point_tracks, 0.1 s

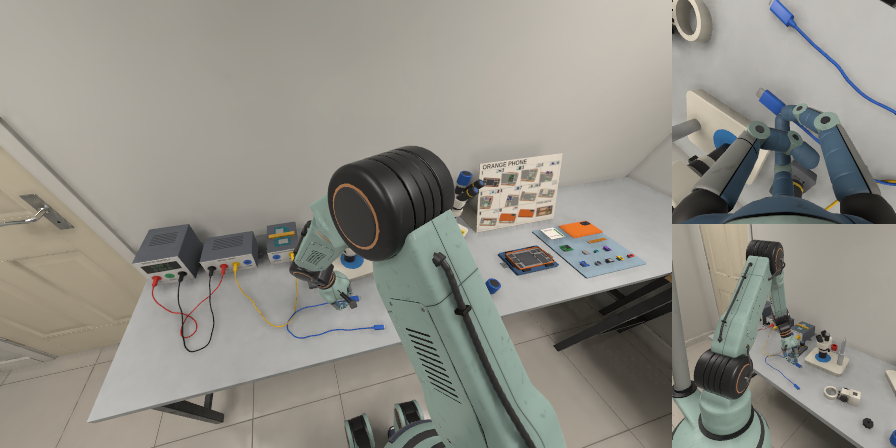R 35 241 720, 41 58 70, -89 43 16, 10, tips 0 26 98, 5 2 145, -6 1 145. Base. Camera 1498, 0 -71 -70
0: (330.1, 283.0, 0.636)
1: (350.1, 296.0, 0.718)
2: (341.9, 299.5, 0.723)
3: (0.000, 0.026, 0.098)
4: (0.005, 0.002, 0.145)
5: (-0.006, 0.001, 0.145)
base: (0.000, 0.000, 0.000)

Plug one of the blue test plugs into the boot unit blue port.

0: (320.4, 283.0, 0.618)
1: (339.9, 292.4, 0.711)
2: (333.2, 297.1, 0.711)
4: (-0.004, 0.001, 0.140)
5: (0.003, 0.001, 0.141)
